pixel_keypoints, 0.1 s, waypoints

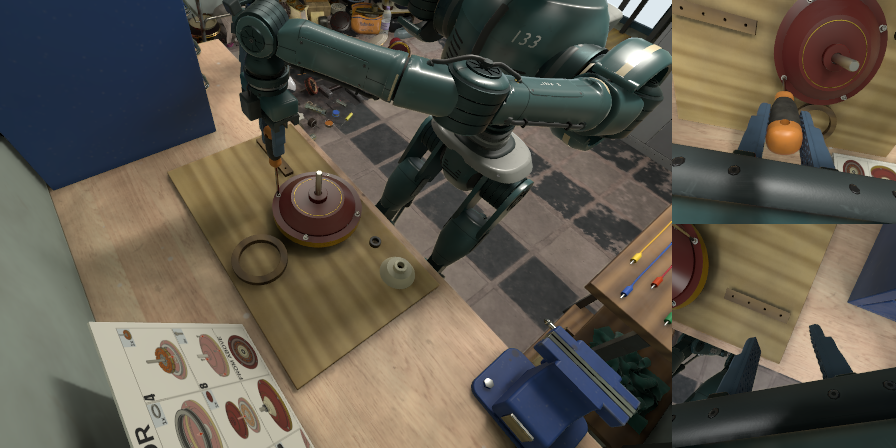R -180 -344 799, -19 80 57, -94 -32 14, 54. L -118 -152 656, -8 57 82, 59 69 -43, 30. Base. Camera 667, 8 -57 -82

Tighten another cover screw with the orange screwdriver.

R424186500436281500407269500 L432293501439388502434367500 B500500500
